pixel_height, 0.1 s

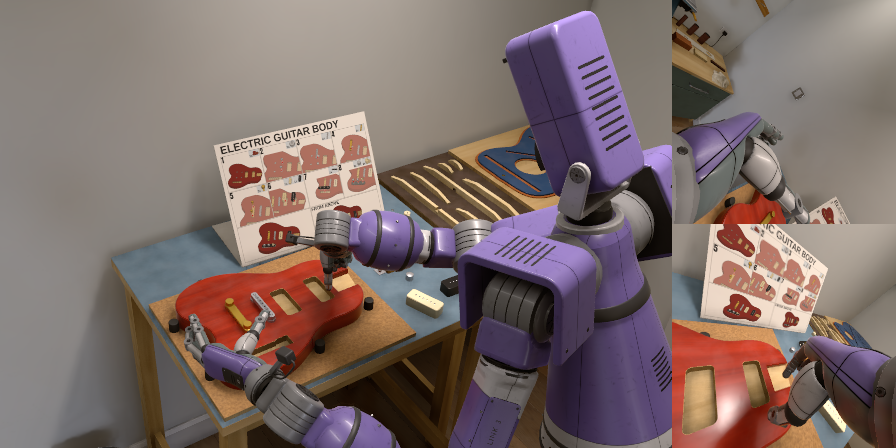R 43 1060 1296, 1 100 0, 20 0 98, 31, tips 15 15 124, 15 78 125, 6 44 74, -10 40 66. L -135 872 940, -5 0 100, 99 -12 5, 96, tips 15 12 123, 21 -106 124, 4 -106 125, -13 -107 122. Base. Camera 1181, 3 58 81, 100 -5 0

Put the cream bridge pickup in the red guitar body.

R336265142500487498501t500500500i500500500m500500500r499500500 L228319309 B500500500
